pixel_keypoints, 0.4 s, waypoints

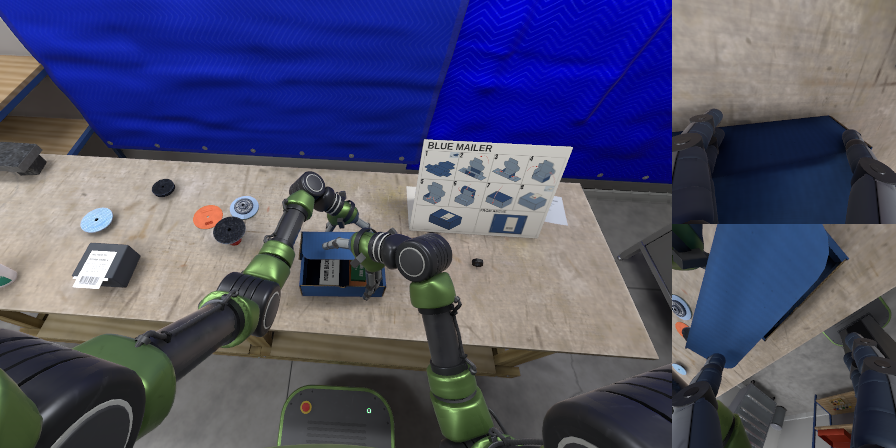R 29 105 727, -33 45 83, 68 73 -12, 126, tips 0 -75 145, 12 74 147, -12 74 147. L 45 40 963, 23 60 76, 97 -5 -25, 126, tips 0 75 145, 12 -74 146, -12 -74 147. Base. Head 3 57. Camera 1792, 0 -54 -84

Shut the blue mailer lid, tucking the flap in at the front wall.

R525530575487525565524593561t500500500i500500500m500500500 L505482501537516500491519500t500499500i500500500m500501500 B500500500
